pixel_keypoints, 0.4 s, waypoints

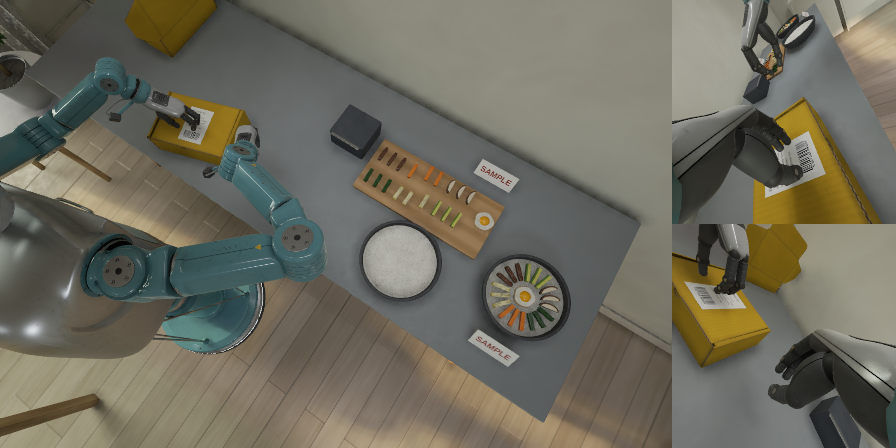R -232 -206 1021, 4 15 99, -4 -99 16, 19, tips 15 30 124, 21 63 125, 4 63 125. L -450 -293 1082, 4 26 96, -100 -7 6, 35, tips 15 -22 124, 21 -72 125, 4 -72 125. Base. Camera 1066, -5 -26 -96

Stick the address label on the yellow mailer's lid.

R408360500420400498420380500t500500500i500500500m500499500 L300296470313338471335332475t500500500i500500500m500500500 B500500500
